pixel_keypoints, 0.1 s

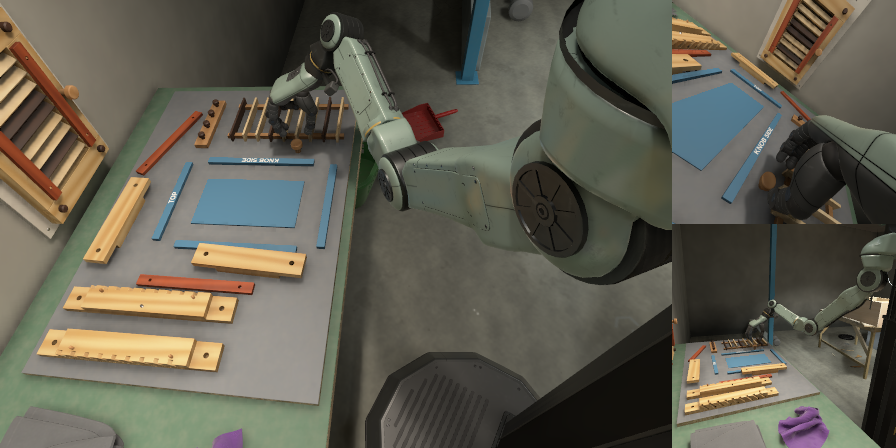R -100 -236 990, 5 58 81, -99 -7 12, 40, tips 19 26 149, 31 86 150, 8 86 149, -14 48 79. Base. Camera 746, -10 -58 -81

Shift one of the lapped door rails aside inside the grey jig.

R451293500473357500446355501t500500500i500500500r500500500 B498500483
